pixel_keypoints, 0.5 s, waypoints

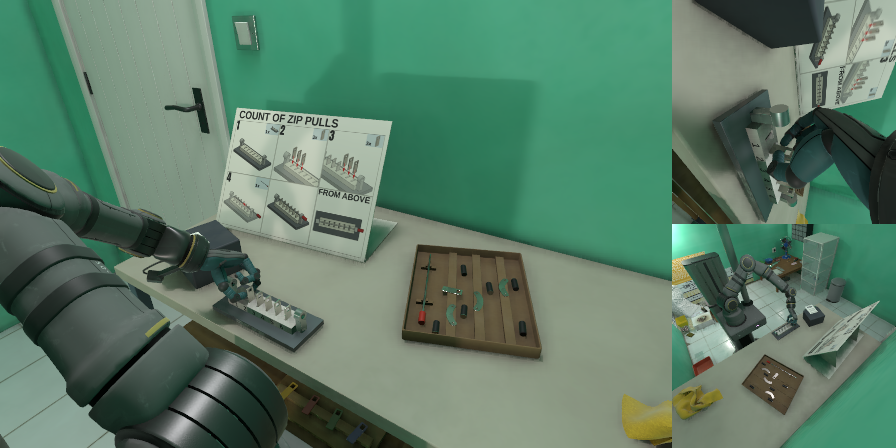R -152 129 761, 56 83 6, 55 -43 72, 4, tips 16 27 91, 15 50 92, 5 37 56. Base. Camera 507, -5 -87 -48

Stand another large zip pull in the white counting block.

R378524501412610504419602499t500503498i501496498m500501499 B500500500
